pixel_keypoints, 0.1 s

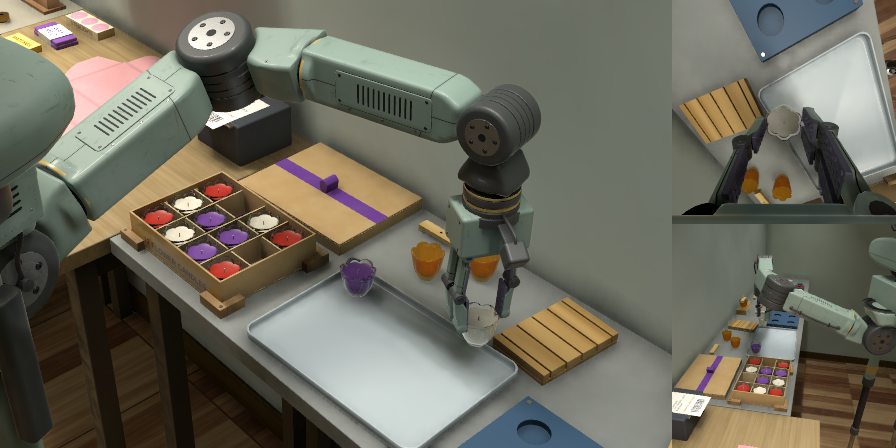R 171 97 1215, 0 82 57, -97 15 -21, 45. Base. Camera 877, 0 -82 -58

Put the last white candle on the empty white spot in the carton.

R620450503635568505589585501
